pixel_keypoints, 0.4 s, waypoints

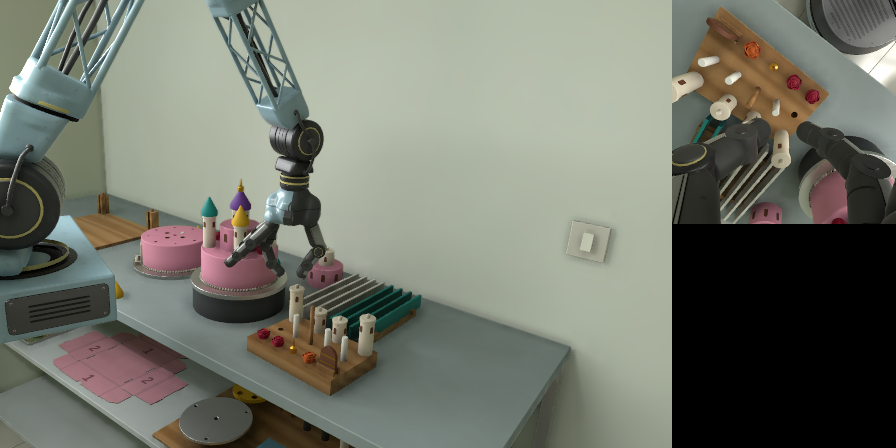R -97 93 1178, -7 95 29, -99 -9 7, 25, tips 0 -25 176, 30 125 157, 0 23 178, -30 125 157. Base. Camera 658, 6 -95 -29

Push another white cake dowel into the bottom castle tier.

R511567475516649476498646476t500500500i500500501m500501500r500499500
